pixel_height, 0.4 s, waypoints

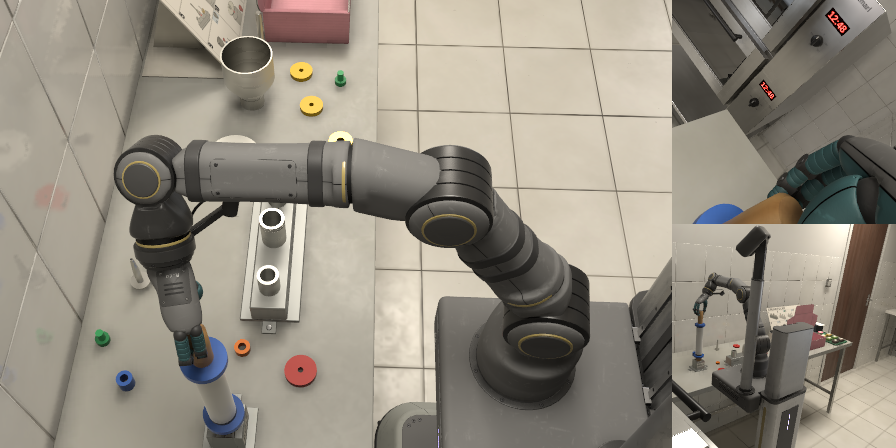R -169 863 401, 0 100 0, 14 0 -99, 23, tips 12 22 104, 18 58 105, 3 57 105. Base. Camera 1214, 0 84 54, 100 0 0

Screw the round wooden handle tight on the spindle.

R195335351499616500486t502515496i499491497m500497499 B500500500
